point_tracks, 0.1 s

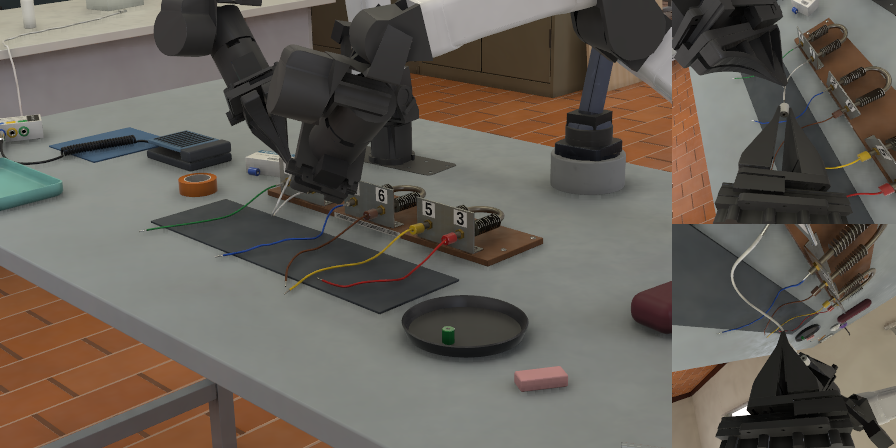R -57 -76 1374, 45 86 -26, 89 -44 10, 0. L -28 -88 1304, -36 40 84, 92 30 25, 11. Camera 1293, -4 -94 -33
0: (246.3, 80.7, 1.405)
1: (280.9, 164.8, 1.373)
2: (295.5, 157.7, 1.375)
10: (349.2, 96.6, 1.202)
11: (323.1, 151.6, 1.307)
12: (298.6, 143.0, 1.300)

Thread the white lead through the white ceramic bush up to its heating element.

0: (246.6, 80.4, 1.405)
1: (280.8, 164.9, 1.374)
2: (295.5, 157.8, 1.375)
10: (347.7, 96.0, 1.206)
11: (321.1, 150.8, 1.310)
12: (298.9, 143.6, 1.303)
